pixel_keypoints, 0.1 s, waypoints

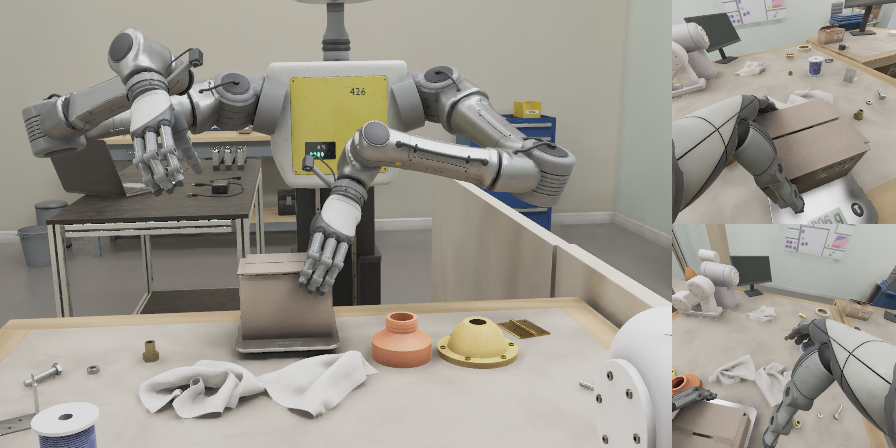R -217 -70 1060, 45 87 18, -7 24 -97, 104, tips 7 -28 125, 25 129 124, 7 129 125, -12 129 121. L -54 85 1203, -45 88 18, -7 -23 97, 104, tips 8 19 129, 25 -131 122, 7 -128 125, -11 -128 121. Camera 455, -2 -98 -22

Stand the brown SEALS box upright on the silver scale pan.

R316323500366420499344442499t500501500i500500500m500500500r500500500 L500475499468552499469584499t499510495i500494496m500494494r500493495
